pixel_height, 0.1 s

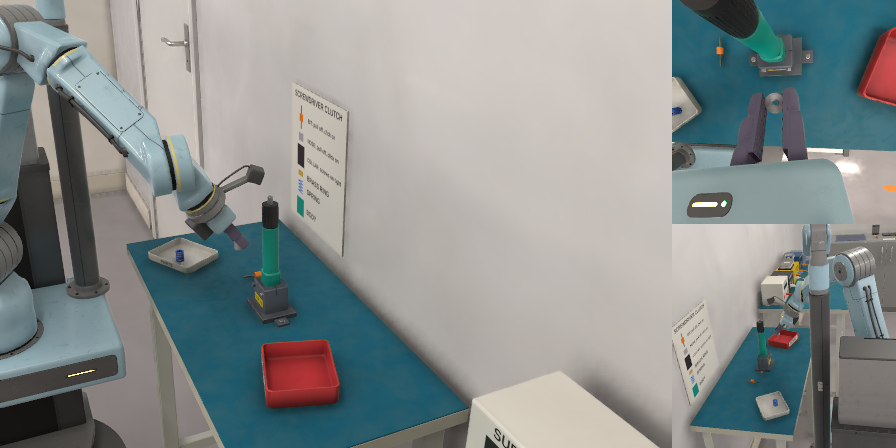R -145 501 1036, 49 80 35, 57 1 -82, 16. Base. Camera 669, 1 41 91, 100 -3 0

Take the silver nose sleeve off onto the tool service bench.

R236265117500502500484 B500500500
